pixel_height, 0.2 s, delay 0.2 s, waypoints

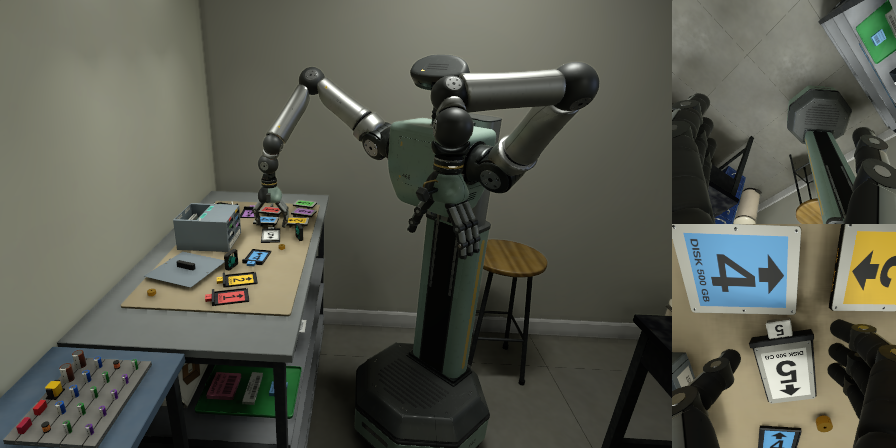R -242 663 1603, 1 100 0, 100 -1 3, 83, tips 0 -51 145, 23 50 147, 0 50 147, -23 50 147. L 231 387 865, 0 100 0, -66 0 75, 126, tips 0 76 145, 23 -74 147, 0 -74 147, -23 -74 147. Base. Camera 718, 1 39 92, 100 -2 0

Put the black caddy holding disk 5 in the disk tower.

R270221053500500500502t500499500i500500500m500500500r500500499 L438236330 B500500500
